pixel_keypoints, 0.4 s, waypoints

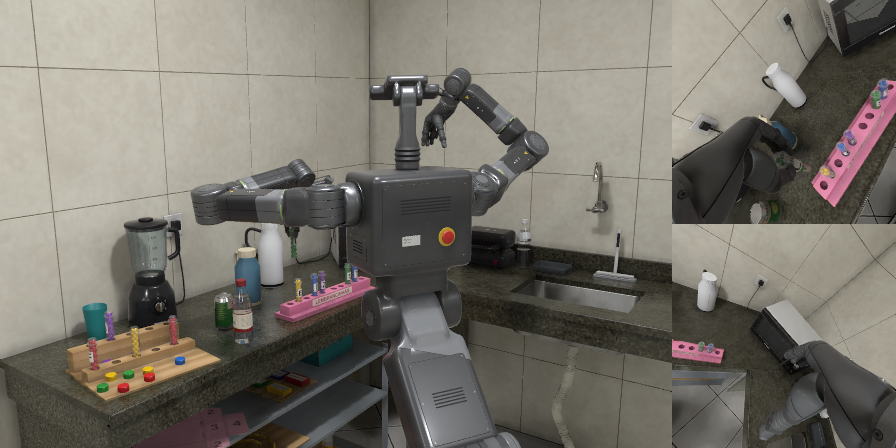R 325 -266 2052, 2 98 19, -40 -17 90, 96, tips 15 -12 123, 21 106 124, 4 106 125, -13 107 122, -28 104 102. L -135 28 1962, 1 98 18, 44 16 -88, 13, tips 15 -31 124, 24 -58 125, 6 -60 125, -10 -42 56, -22 -42 51. Base. Camera 681, -1 -98 -19

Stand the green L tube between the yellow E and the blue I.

R597324500 L468500526470555529468552523t500488496i499505498m500507497r500500500l500500500 B500500500
